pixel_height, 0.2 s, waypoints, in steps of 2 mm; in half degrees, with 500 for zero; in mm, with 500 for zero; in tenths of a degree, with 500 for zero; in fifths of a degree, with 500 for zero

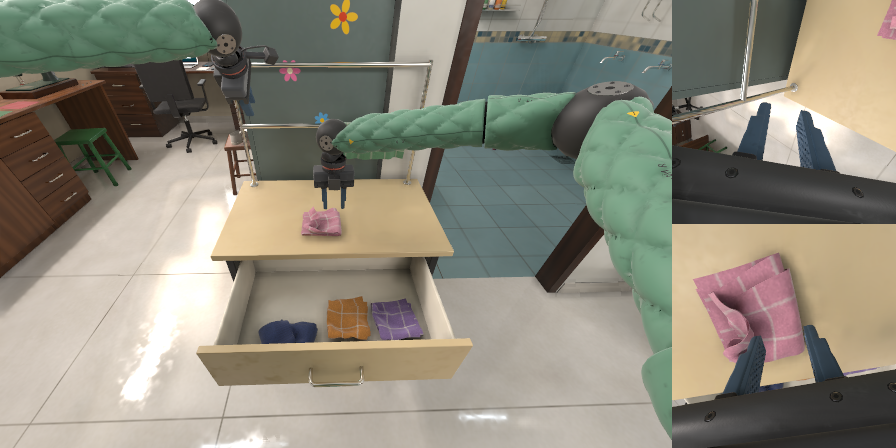R -5 480 674, 1 100 0, 100 -1 5, 41. L -222 212 736, -2 81 59, 2 59 -81, 28. Base. Head 0 39. Camera 1362, 0 64 77, 100 0 0

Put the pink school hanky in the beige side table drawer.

R334205438500500501499 L248104575 B500500500
